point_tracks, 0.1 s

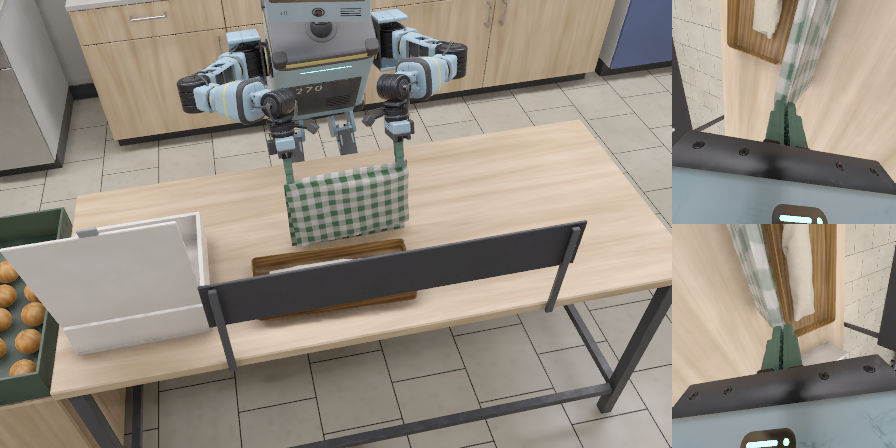R -125 -123 1727, 13 93 35, 15 33 -93, 2. L 177 -172 1763, 11 93 35, -15 -34 93, 3. Base. Camera 1386, -3 -70 -71
0: (282.3, 134.9, 1.685)
1: (288.8, 176.9, 1.737)
2: (289.5, 179.0, 1.716)
10: (395.4, 118.7, 1.720)
11: (397.7, 160.2, 1.773)
12: (399.7, 162.2, 1.752)
base: (0.000, 0.000, 0.000)

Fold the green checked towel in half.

0: (281.8, 132.8, 1.701)
1: (288.1, 174.5, 1.753)
2: (288.7, 176.4, 1.734)
10: (393.8, 116.7, 1.738)
11: (396.1, 157.8, 1.792)
12: (398.2, 159.9, 1.769)
